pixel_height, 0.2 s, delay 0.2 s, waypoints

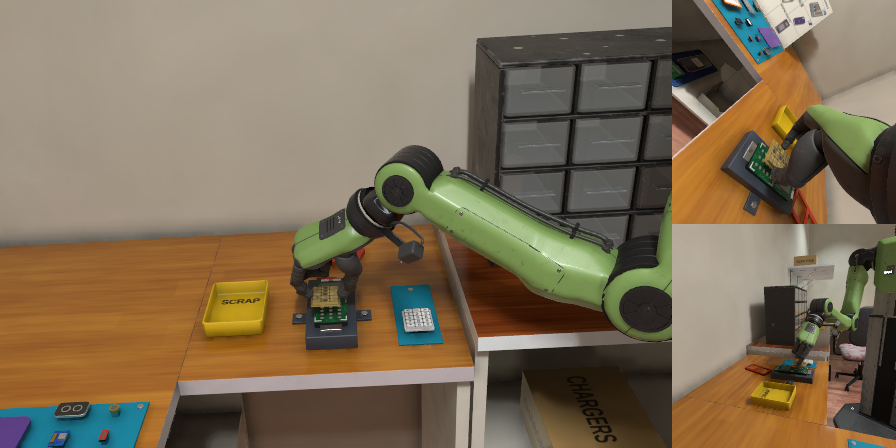R -43 496 797, -4 93 37, -100 -4 0, 19, tips 15 23 124, 15 70 125, 6 44 69, -10 41 61. Base. Camera 560, -3 44 90, 100 6 0

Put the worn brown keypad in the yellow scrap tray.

R306288063500500500496t500502500i500497499m500500501r500500500 B500500500
